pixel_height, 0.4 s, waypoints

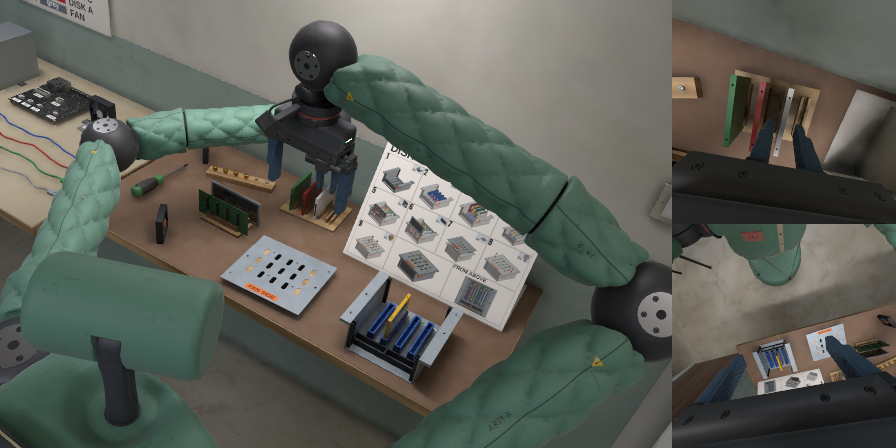R 28 551 785, 0 100 0, -83 0 56, 110. L 98 942 1360, 5 99 10, 89 0 -45, 26. Base. Camera 1034, 8 61 79, 99 -13 0

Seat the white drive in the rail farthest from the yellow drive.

R306187484500500500500 L325192068500500499500 B500500500
